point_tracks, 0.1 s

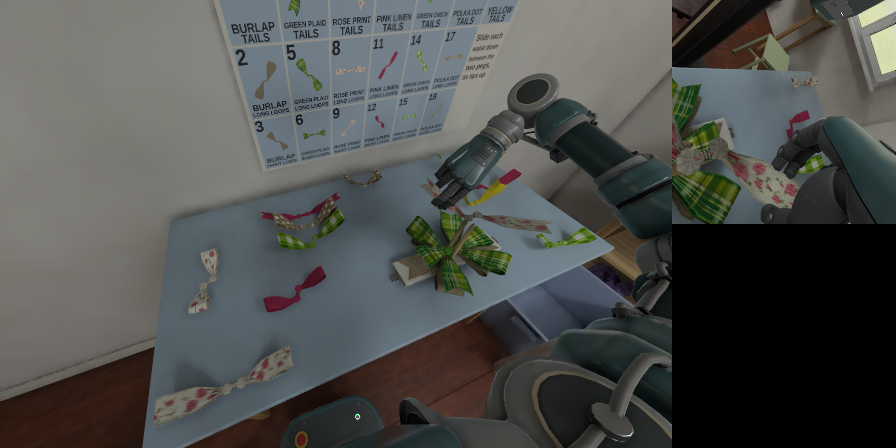R 246 -61 525, -29 45 84, -62 59 -52, 32, tips 15 21 124, 24 68 125, 6 68 125, -10 42 56, -22 42 51. Base. Head -17 49. Camera 1408, 0 -66 -75
0: (486.6, 160.7, 0.424)
1: (446.4, 190.6, 0.539)
2: (437.9, 202.5, 0.512)
3: (0.015, 0.021, 0.124)
4: (0.024, 0.068, 0.125)
5: (0.006, 0.068, 0.125)
6: (-0.010, 0.042, 0.056)
7: (-0.022, 0.042, 0.051)
base: (0.000, 0.000, 0.000)
head: (-0.301, 0.850)

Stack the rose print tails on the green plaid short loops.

0: (483.0, 167.3, 0.435)
1: (443.4, 196.8, 0.546)
2: (437.2, 205.4, 0.527)
3: (0.018, 0.050, 0.115)
4: (0.022, 0.052, 0.120)
5: (0.005, 0.054, 0.120)
